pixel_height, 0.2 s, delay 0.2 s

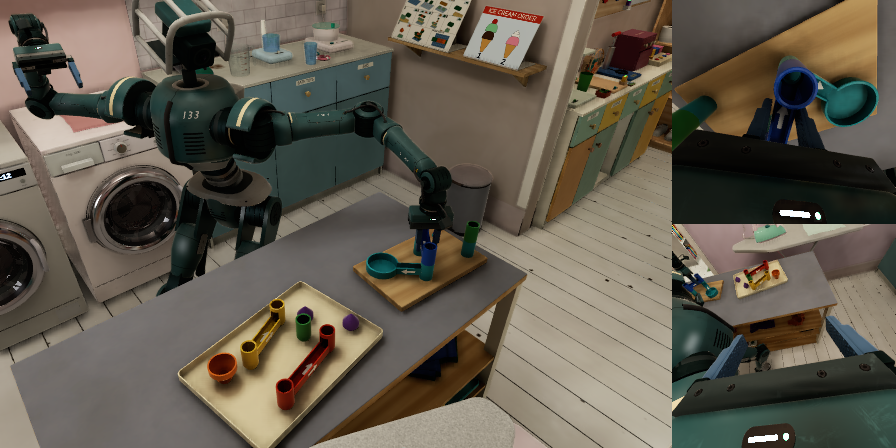R -728 416 1210, 51 55 -66, -77 -5 -63, 110. L 258 793 1030, 0 100 -1, -100 0 -1, 34. Base. Camera 889, 1 57 82, 100 -1 0

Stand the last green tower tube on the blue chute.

R053085474 L425245096500500500516 B500500500
